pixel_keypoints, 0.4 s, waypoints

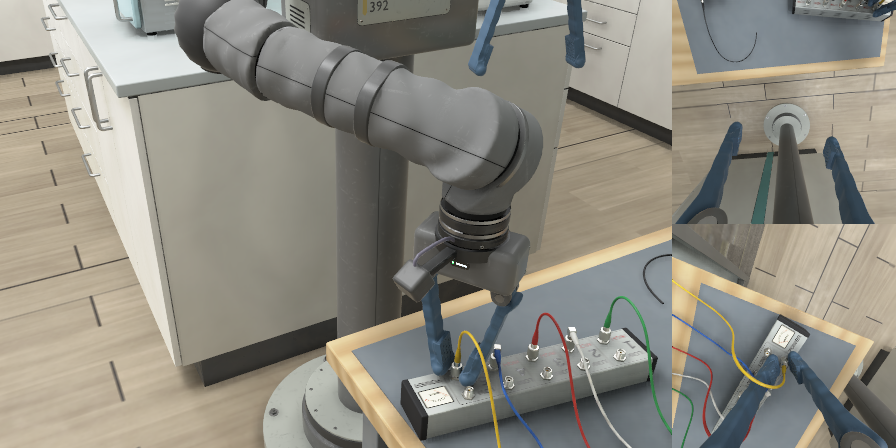R 127 146 710, 1 86 52, -85 -27 46, 14. L 253 -216 901, 1 86 52, -98 11 -17, 124. Camera 546, -1 -86 -52

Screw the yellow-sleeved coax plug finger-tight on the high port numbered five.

R630561496639713496601694497
